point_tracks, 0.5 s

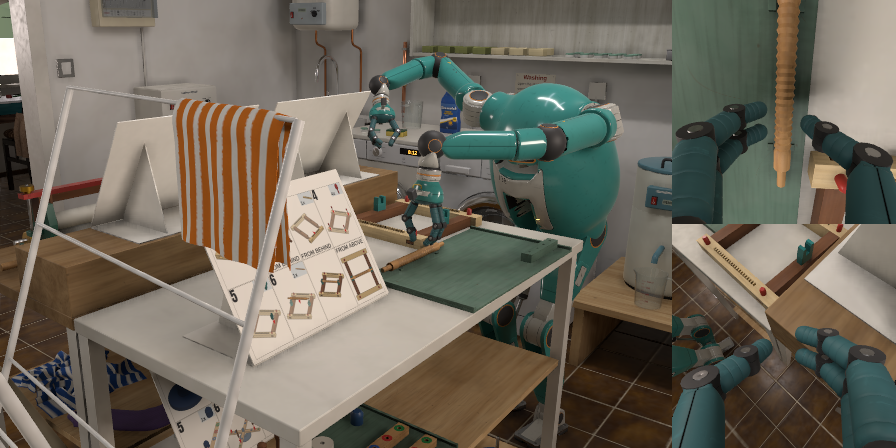R 165 -276 2267, 6 91 -42, -100 2 -9, 20, tips 0 -19 145, 12 18 146, -12 18 146. L 216 34 1696, -9 98 18, -76 -19 63, 30, tips 0 24 146, 12 -23 147, -12 -23 146. Base. Camera 577, 0 -96 -29
0: (380.9, 111.6, 2.317)
1: (389.9, 141.3, 2.269)
2: (378.1, 141.4, 2.265)
3: (0.000, -0.019, 0.145)
4: (0.012, 0.018, 0.146)
5: (-0.012, 0.018, 0.146)
10: (425.9, 189.8, 1.674)
11: (412.2, 234.7, 1.712)
12: (428.7, 238.7, 1.681)
13: (0.000, 0.024, 0.146)
14: (0.012, -0.023, 0.147)
15: (-0.012, -0.023, 0.146)
base: (0.000, 0.000, 0.000)

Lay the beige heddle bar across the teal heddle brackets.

0: (380.9, 111.7, 2.317)
1: (389.9, 141.4, 2.269)
2: (378.1, 141.5, 2.265)
10: (424.7, 202.4, 1.682)
11: (411.0, 246.9, 1.719)
12: (427.4, 251.1, 1.688)
13: (0.000, 0.025, 0.145)
